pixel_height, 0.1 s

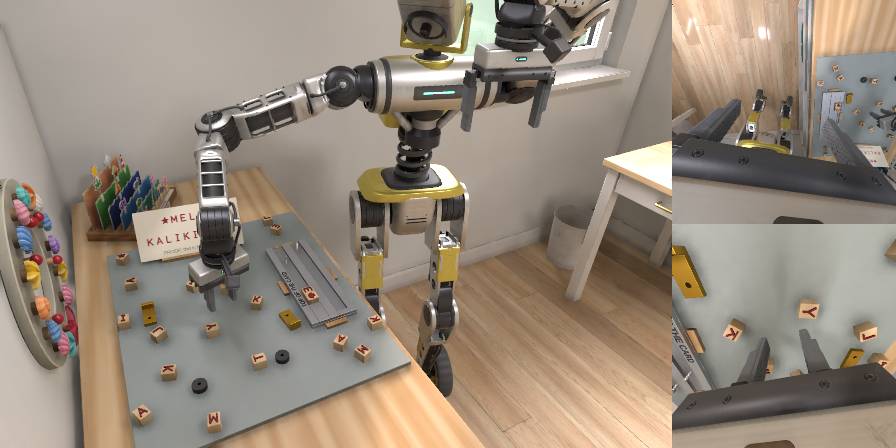R -239 692 772, -9 99 11, -74 1 -67, 41. L 276 291 767, 0 100 0, -99 0 -16, 110. Base. Camera 766, 0 54 84, 100 0 0

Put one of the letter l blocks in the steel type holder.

R195305074500491502500 L500120475 B500500500
